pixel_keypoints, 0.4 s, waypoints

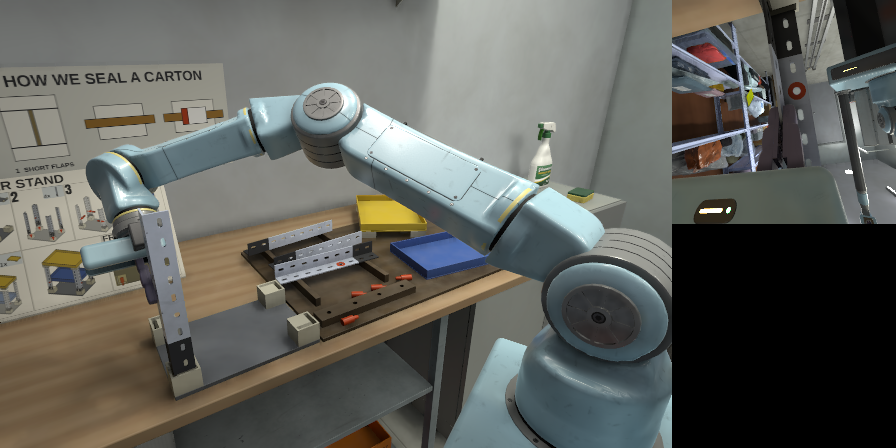R -250 97 583, 39 87 -28, 84 -22 50, 2. Base. Camera 480, -1 -93 -38

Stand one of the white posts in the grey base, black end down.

R303503510318617513331611509 B500500500
